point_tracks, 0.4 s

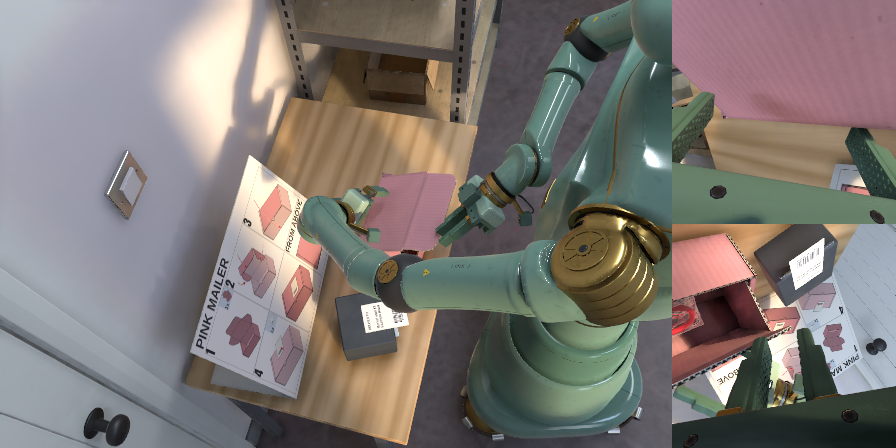R 214 21 1327, -66 62 43, 8 63 -77, 23. L 70 -21 1461, 49 -7 87, -51 79 35, 110. Base. Camera 2153, -12 -45 -88
0: (489.9, 195.1, 1.276)
1: (441.5, 226.9, 1.344)
2: (446.1, 240.9, 1.311)
10: (340.7, 216.5, 1.357)
11: (351.6, 236.5, 1.484)
12: (383.1, 189.1, 1.439)
base: (0.000, 0.000, 0.000)

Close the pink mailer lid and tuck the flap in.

0: (487.5, 208.5, 1.326)
1: (436.8, 234.8, 1.388)
2: (442.1, 249.9, 1.356)
10: (342.1, 218.7, 1.363)
11: (353.1, 238.0, 1.490)
12: (384.8, 191.4, 1.444)
